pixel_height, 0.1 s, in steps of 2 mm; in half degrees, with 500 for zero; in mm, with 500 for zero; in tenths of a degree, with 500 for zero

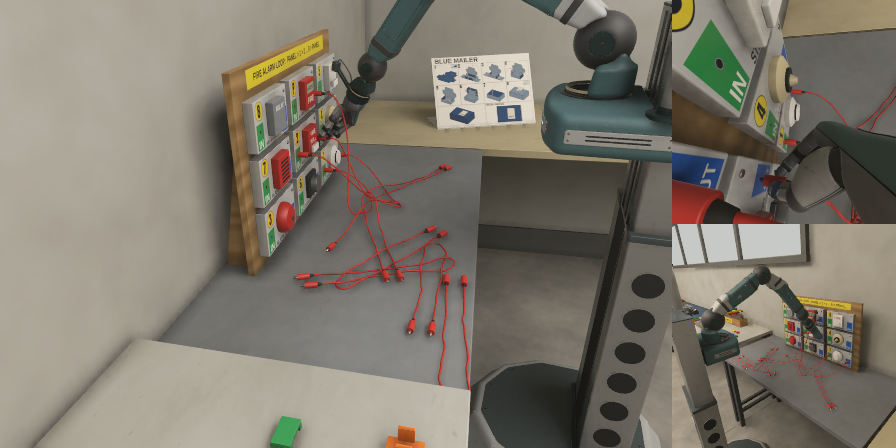R -50 433 1420, -77 60 -22, 30 64 71, 0, tips 14 37 123, 15 60 126, 7 45 63. Base. Camera 1442, -2 45 89, 100 4 0

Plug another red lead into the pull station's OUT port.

R323134505500500500500t503512496i502486495m500500500 B500500500
